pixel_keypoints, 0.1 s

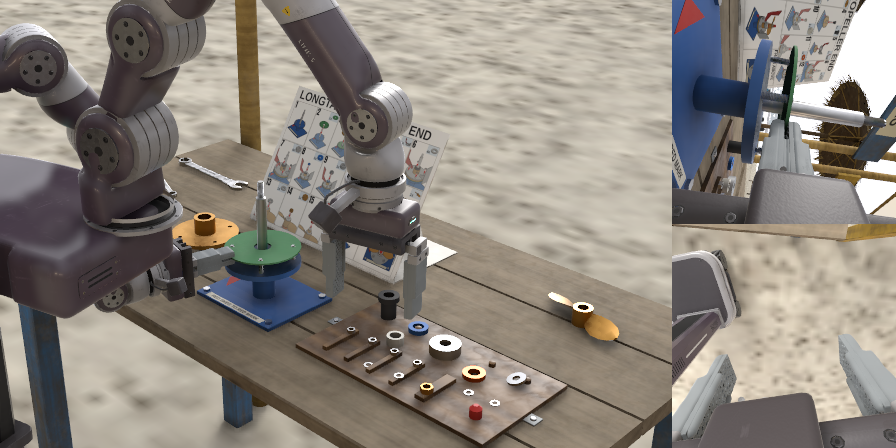R 44 84 1265, 0 91 42, 87 21 -45, 94. L -197 58 1896, 85 -23 47, -1 -90 -43, 2. Base. Camera 945, 0 -91 -42

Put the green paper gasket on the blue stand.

R538466500495587500579621500 L328571500390544502390558501 B500500500
